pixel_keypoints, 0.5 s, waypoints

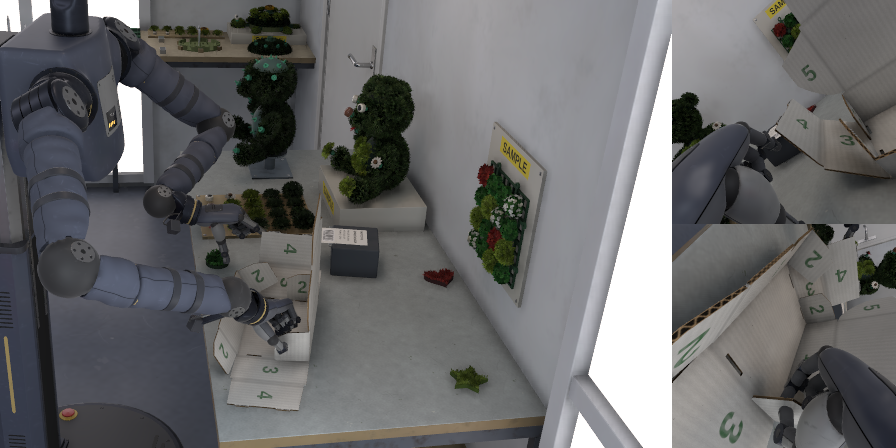R -95 244 1748, 50 79 35, 8 -44 89, 0, tips 14 38 106, 19 52 106, 6 45 59, -10 43 56, -22 42 51. L -202 52 2017, 47 75 47, -87 49 10, 68, tips 15 10 124, 15 -103 125, 6 -44 74, -10 -40 66, -22 -39 59. Base. Camera 1038, 7 -89 -45

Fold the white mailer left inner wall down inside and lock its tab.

R417627504447701505449692504t506521486i504485488m500498505r500500500l500500501 L385475499397548499428522499t500500500i500500500m500500500l500500500 B500500500
